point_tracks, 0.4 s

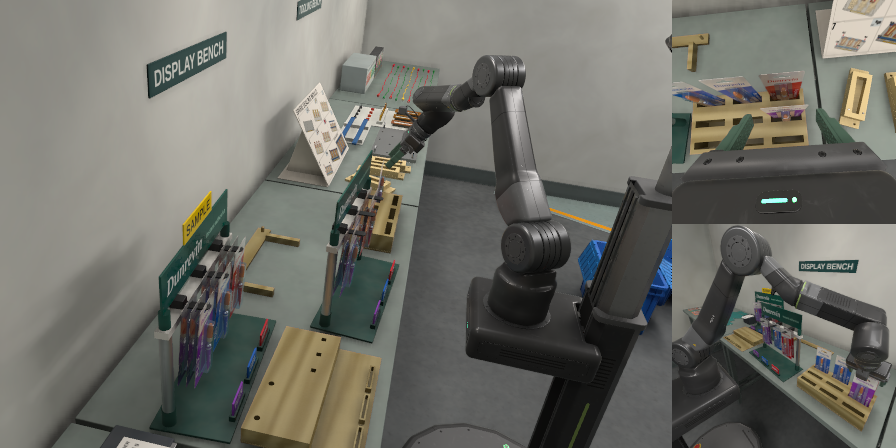R 183 -215 1891, -64 62 46, 19 -45 87, 91. Base. Camera 880, 10 -88 -47
0: (415.8, 133.0, 1.836)
1: (388.4, 163.9, 1.843)
2: (392.0, 152.2, 1.940)
base: (0.000, 0.000, 0.000)

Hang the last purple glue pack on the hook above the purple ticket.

0: (408.1, 140.4, 1.852)
1: (380.9, 171.0, 1.859)
2: (384.9, 159.1, 1.956)
